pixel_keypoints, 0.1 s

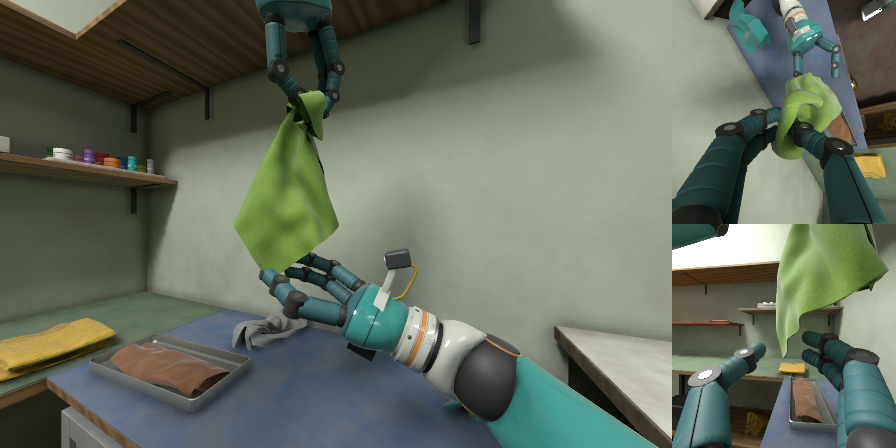R -61 60 296, -89 -37 28, 32 -6 94, 39, tips 0 -29 146, 12 28 147, -12 28 146. L -31 -155 311, 15 94 32, -80 30 -51, 0, tips 0 9 147, 12 -9 148, -12 -8 147. Base. Head 26 0. Camera 1117, 0 -100 0

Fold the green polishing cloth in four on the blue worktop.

R527628513424571507453554518t500501500i500500500m500500500 L456152498469322502480320495t500476487i500520490m500518491 B500500500
